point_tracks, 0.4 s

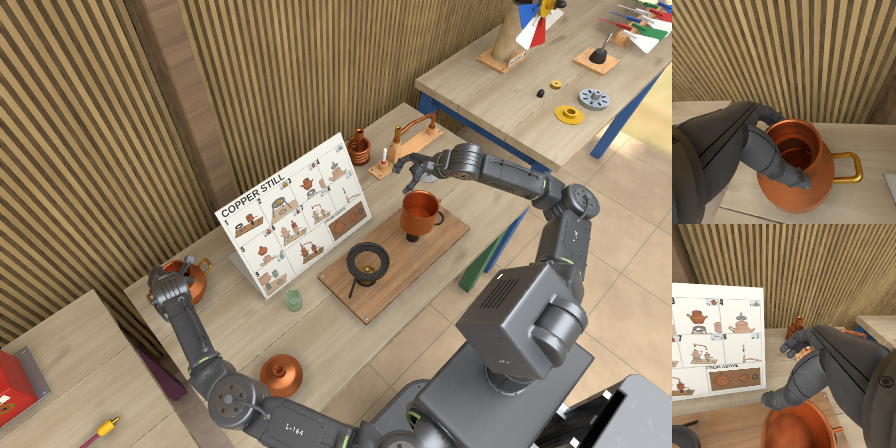R 174 -117 1128, -52 59 62, -22 -80 56, 60, tips 13 3 104, 20 75 105, 5 76 105, -8 33 55, -18 33 50. L -421 137 1119, 15 11 98, 96 24 -17, 77, tips 13 4 105, 20 -86 104, 5 -86 105, -8 -34 52, -17 -33 47. Base. Camera 1099, 0 -57 -82
0: (430.4, 147.3, 1.053)
1: (405.4, 190.2, 1.105)
2: (395.9, 167.8, 1.150)
3: (0.013, 0.003, 0.104)
4: (0.020, 0.075, 0.105)
5: (0.005, 0.076, 0.105)
6: (-0.008, 0.033, 0.055)
7: (-0.018, 0.033, 0.050)
10: (148.6, 275.6, 1.001)
11: (191.6, 279.9, 1.111)
12: (158.6, 270.2, 1.127)
13: (0.013, 0.004, 0.105)
14: (0.020, -0.086, 0.104)
15: (0.005, -0.086, 0.105)
16: (-0.008, -0.034, 0.052)
17: (-0.017, -0.033, 0.047)
base: (0.000, 0.000, 0.000)

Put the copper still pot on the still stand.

0: (430.5, 147.3, 1.053)
1: (405.4, 190.2, 1.105)
2: (396.0, 167.8, 1.150)
10: (147.5, 273.9, 0.995)
11: (188.2, 277.5, 1.106)
12: (160.0, 269.3, 1.119)
13: (0.014, -0.033, 0.104)
14: (0.019, -0.062, 0.106)
15: (0.005, -0.066, 0.104)
16: (-0.008, -0.035, 0.047)
17: (-0.018, -0.034, 0.043)
